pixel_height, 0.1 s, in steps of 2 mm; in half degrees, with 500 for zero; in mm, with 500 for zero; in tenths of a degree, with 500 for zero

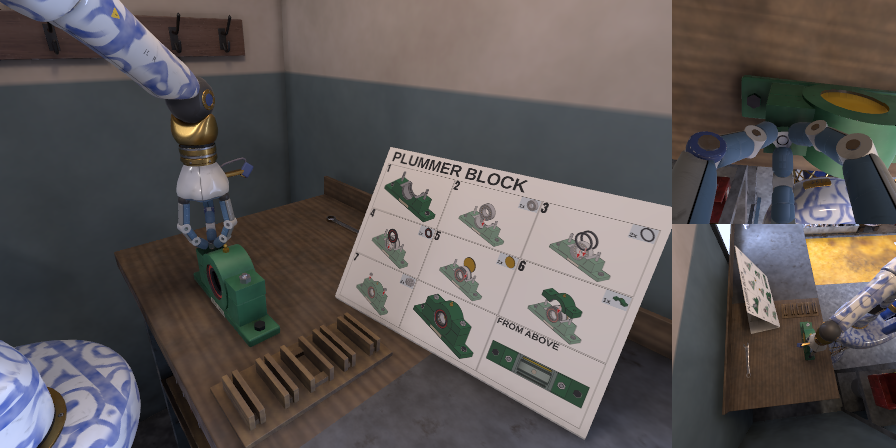R -231 334 629, 0 100 -1, 25 0 -97, 12, tips 0 -15 146, 11 7 146, -13 6 146. Base. Camera 1292, 0 43 90, 100 -1 0

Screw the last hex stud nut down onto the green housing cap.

R210239478500497500488t500501499i499499499m501500499 B500500500
